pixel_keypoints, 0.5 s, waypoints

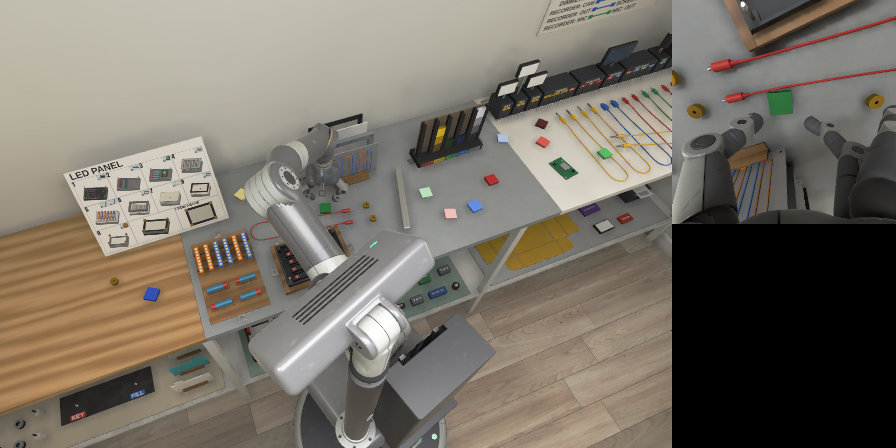R -43 -96 1577, -1 54 84, -100 -6 3, 56, tips 0 -41 176, 30 125 157, 0 39 178, -30 125 157. Base. Camera 1334, 0 -54 -84

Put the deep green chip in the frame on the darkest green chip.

R487437520498469519479466519t500506500i500500500m500493500r500500500 B500500500
